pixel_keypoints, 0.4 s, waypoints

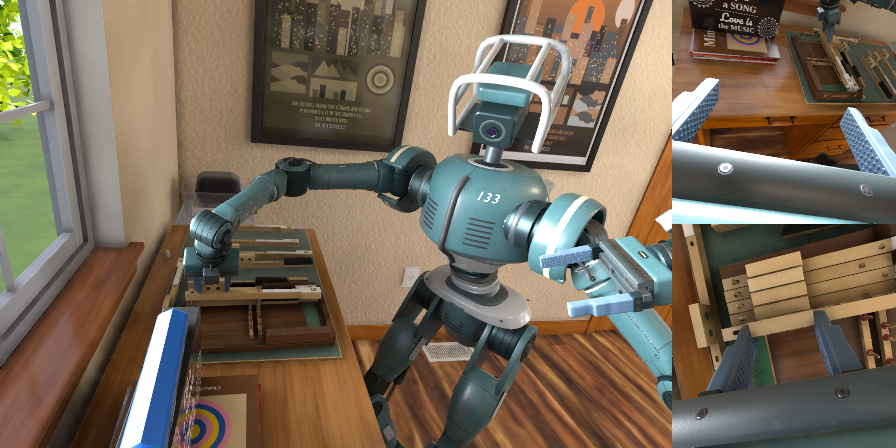R -284 143 931, -21 64 74, 97 2 25, 51. L 337 88 600, -94 22 25, 13 -46 88, 110. Base. Camera 631, 11 -92 -39

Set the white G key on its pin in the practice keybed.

R376559510364603511391602508 B500500500
